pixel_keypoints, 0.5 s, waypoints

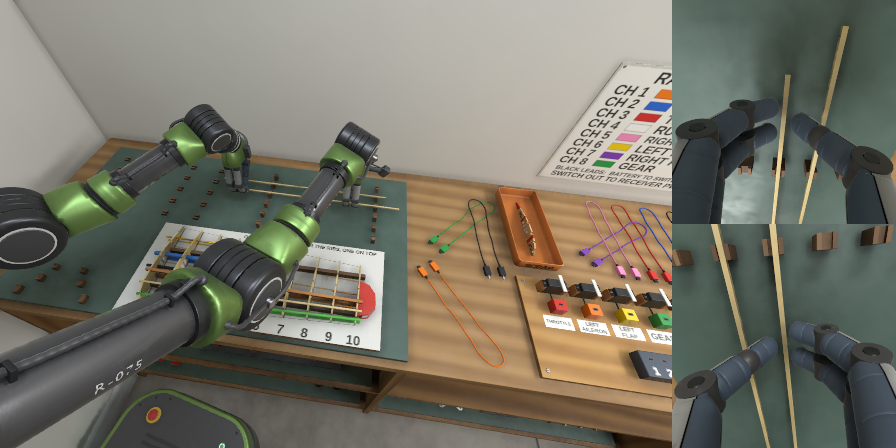R 41 -71 820, -4 62 79, -14 78 -62, 9, tips 0 -14 146, 12 13 146, -12 13 147. L -257 -111 837, -4 62 79, 14 -78 61, 9, tips 0 14 146, 12 -12 146, -12 -12 147. Base. Camera 650, 4 -62 -79

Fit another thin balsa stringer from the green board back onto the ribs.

R517415513t500500500i500500500m500500500 L398393513409440508406448515t500500500i500500500m500499500 B500500500
